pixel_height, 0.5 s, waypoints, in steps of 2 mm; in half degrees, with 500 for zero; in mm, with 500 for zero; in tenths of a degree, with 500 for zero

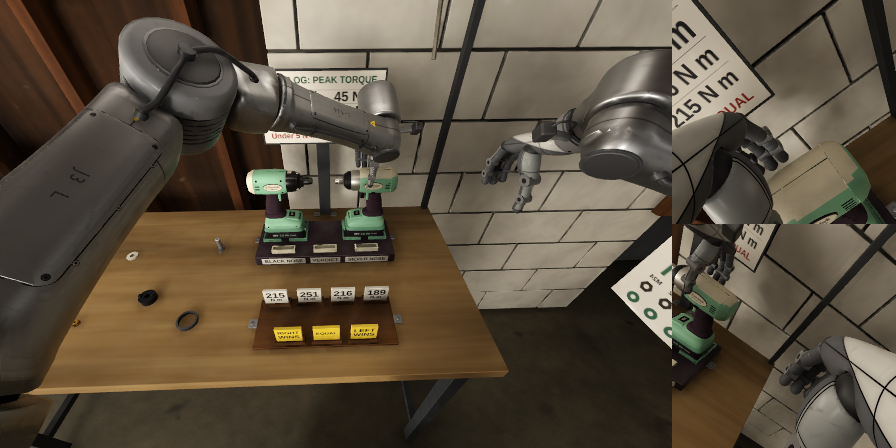R 334 294 441, -1 100 0, -3 0 100, 82, tips 11 2 134, 25 100 136, 7 100 136, -11 100 131. L 93 365 638, 0 100 0, 4 0 -100, 80, tips 11 -3 134, 25 -99 135, 7 -99 135, -11 -99 131. Base. Camera 1536, 0 65 76, 100 0 0

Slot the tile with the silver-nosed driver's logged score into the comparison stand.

R502190621500500500499t500500500m500501500r500501500 L373156618500500500499t500500500i500500500m500500500r500500500 B500500500
